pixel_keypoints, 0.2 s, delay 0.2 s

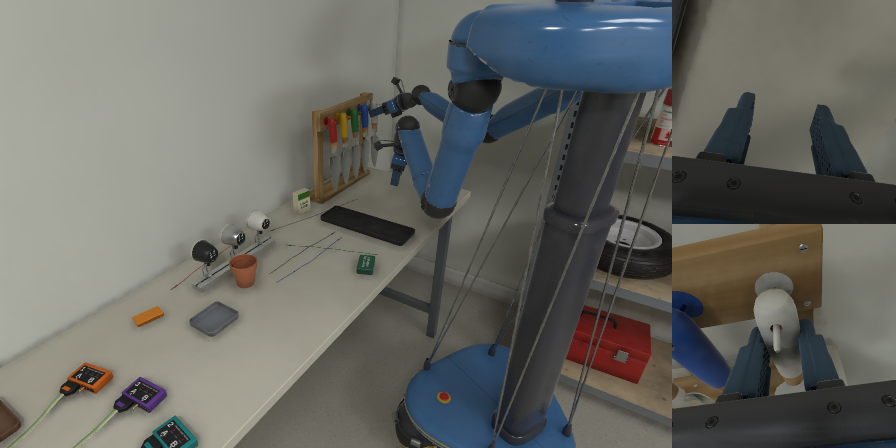R 161 -467 1828, -74 13 66, 56 -41 72, 29. L 224 -173 1615, -6 66 75, 31 -70 65, 52. Base. Camera 779, -1 -87 -49

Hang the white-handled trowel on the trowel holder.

R561319500533335495541330504 L565391500 B500500500
